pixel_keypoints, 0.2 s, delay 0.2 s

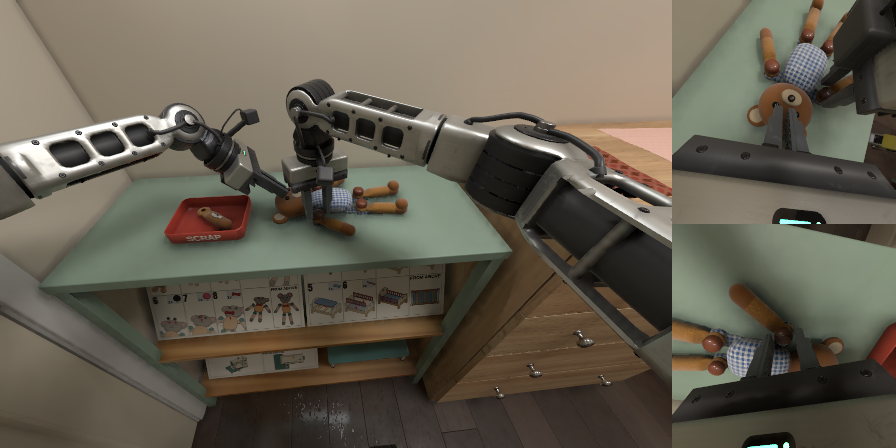R -38 -31 528, 0 73 68, -88 32 -34, 30. L -121 -74 547, 63 39 68, 35 63 -69, 6. Base. Camera 371, 0 -74 -68

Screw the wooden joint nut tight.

R478399507490476491473477517 L397409518446461512444449519 B500500500
